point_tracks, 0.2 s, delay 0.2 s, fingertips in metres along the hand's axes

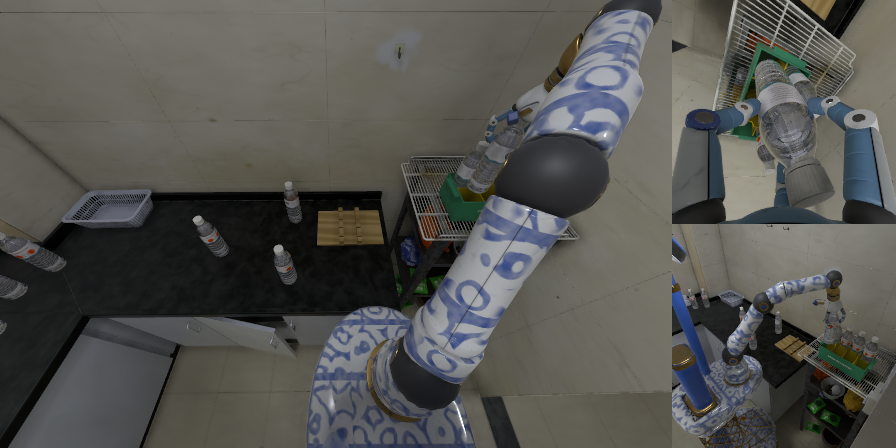R 438 -207 574, 2 39 92, 4 -92 39, 57, tips 0 -37 146, 33 19 147, -29 17 146. Base. Head 0 52. Camera 850, 0 -62 -78
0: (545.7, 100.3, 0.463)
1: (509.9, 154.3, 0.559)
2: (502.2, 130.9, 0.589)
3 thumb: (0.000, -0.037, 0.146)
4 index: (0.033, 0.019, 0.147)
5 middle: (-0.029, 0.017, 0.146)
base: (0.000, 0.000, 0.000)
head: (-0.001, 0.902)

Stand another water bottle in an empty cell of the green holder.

0: (534.1, 113.1, 0.491)
1: (501.3, 160.2, 0.589)
2: (495.8, 141.7, 0.614)
3 thumb: (0.000, -0.029, 0.144)
4 index: (0.017, 0.012, 0.143)
5 middle: (-0.016, 0.013, 0.142)
head: (-0.003, 0.901)
